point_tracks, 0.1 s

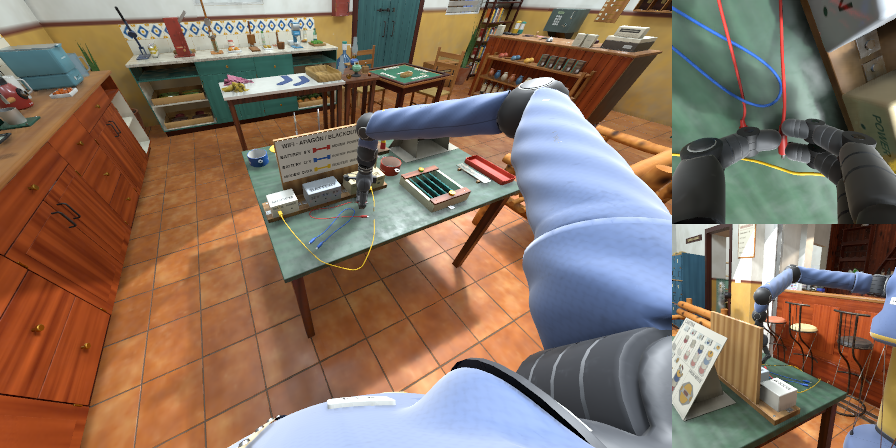R 118 -95 1034, 0 68 74, 9 -73 67, 2, tips 0 -15 158, 15 7 160, -15 12 159. Base. Camera 713, 0 -69 -72
0: (363.0, 181.3, 0.946)
1: (360.6, 204.1, 1.027)
2: (360.7, 200.9, 1.041)
3: (0.000, -0.015, 0.158)
4: (0.015, 0.007, 0.160)
5: (-0.015, 0.012, 0.159)
base: (0.000, 0.000, 0.000)

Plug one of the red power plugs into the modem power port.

0: (362.8, 177.3, 0.919)
1: (360.3, 201.1, 0.999)
2: (359.7, 198.2, 1.013)
3: (0.000, 0.004, 0.145)
4: (0.015, -0.009, 0.149)
5: (-0.015, -0.003, 0.150)
